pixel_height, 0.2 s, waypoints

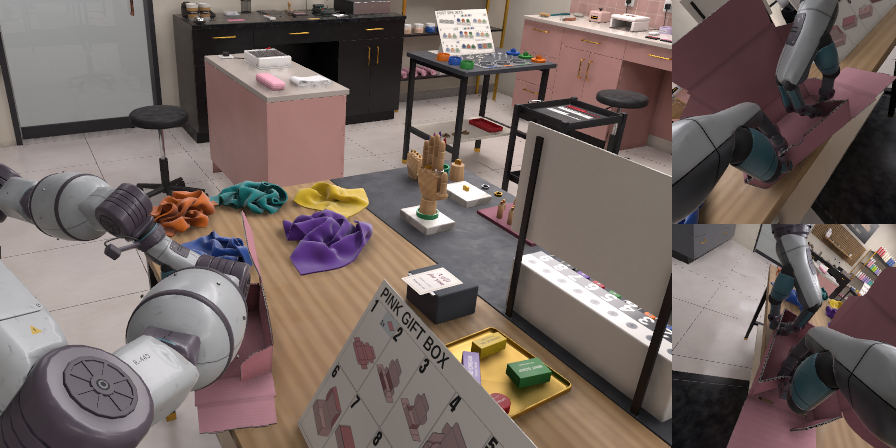R -203 750 967, -1 100 0, -10 0 100, 3, tips 22 53 147, 30 73 151, 6 79 152. L -279 742 1081, 0 100 0, -100 0 -3, 0, tips 23 -51 152, 29 -69 152, 5 -65 153. Base. Camera 794, 1 44 90, 100 -3 0

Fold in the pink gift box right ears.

R223360046500507500540t500470506i500521503m500513503 L191317040500500501500t503466484i500515494m501509496 B500500500
